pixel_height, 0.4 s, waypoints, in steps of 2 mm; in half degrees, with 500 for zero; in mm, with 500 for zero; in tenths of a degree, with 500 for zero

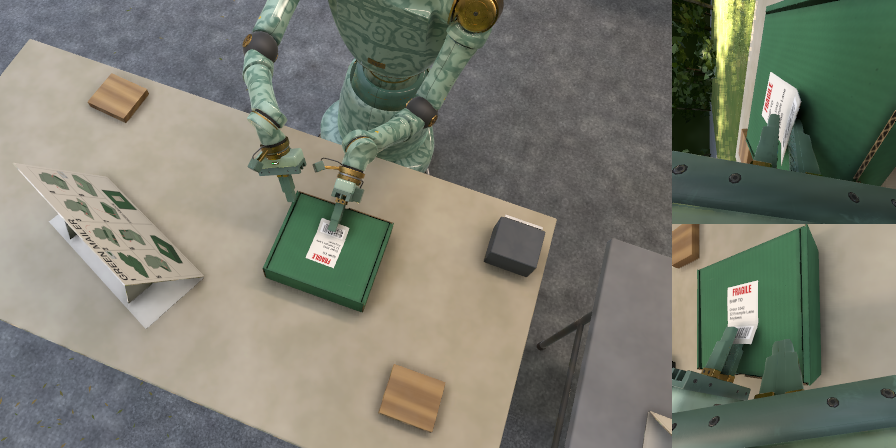R -95 1261 639, 24 80 -55, -92 37 14, 0. L 13 1309 578, -31 46 -83, 15 89 44, 12. Base. Camera 2140, 1 91 41, 100 -1 0

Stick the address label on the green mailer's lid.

R290195439500500500501 L333222424517511492498 B500500500
